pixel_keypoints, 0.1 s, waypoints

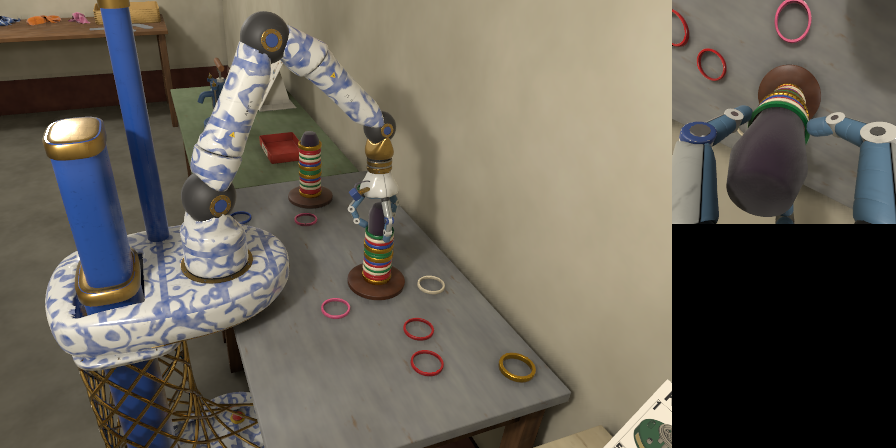R 106 9 1282, 3 91 41, -30 -38 87, 62, tips 0 -49 149, 29 19 134, -28 18 133. Base. Camera 837, 2 -85 -52

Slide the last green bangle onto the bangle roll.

R542426492549506489535485495t500494500i504502506m495502506 B501500500
